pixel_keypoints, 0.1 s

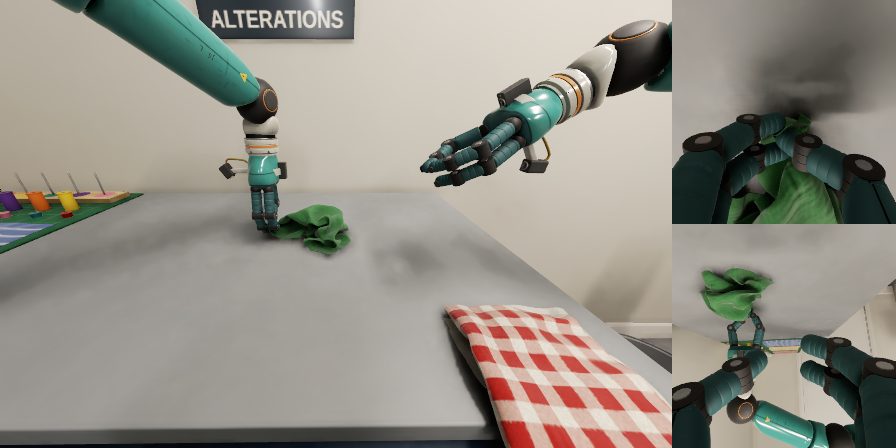R 147 -82 325, -84 48 24, -1 44 -90, 26, tips 0 -22 145, 12 21 147, -12 20 147. L -139 3 481, -1 92 40, 0 -40 92, 0, tips 0 2 141, 12 -7 145, -12 -2 142. Base. Head 0 26. Camera 997, 0 -90 -44

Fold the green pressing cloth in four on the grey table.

R685341499594409505607420492t500500500i500500500m500501500 L428400475436485479435490479t500484491i500517492m500511495 B500500500 E500500
